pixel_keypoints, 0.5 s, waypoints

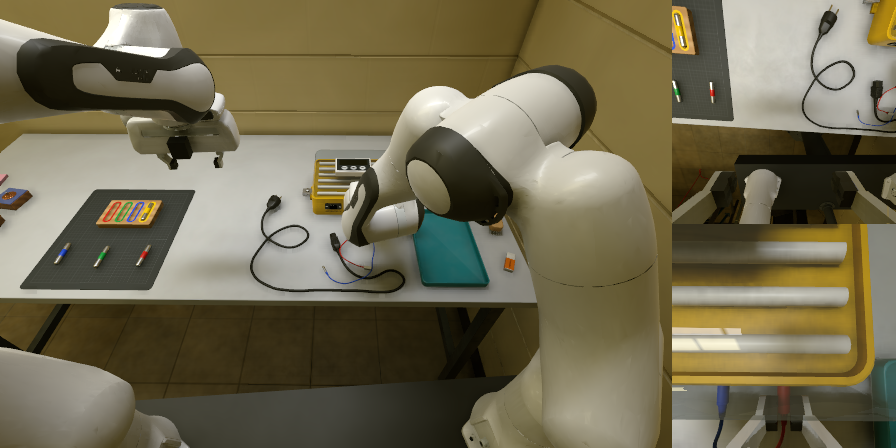R 122 -40 985, 0 30 96, 100 0 0, 9. L -294 -129 703, 0 69 72, 100 -5 4, 80. Camera 735, 0 -69 -72

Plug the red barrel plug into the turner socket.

R546449507537472507543472507 L340327500
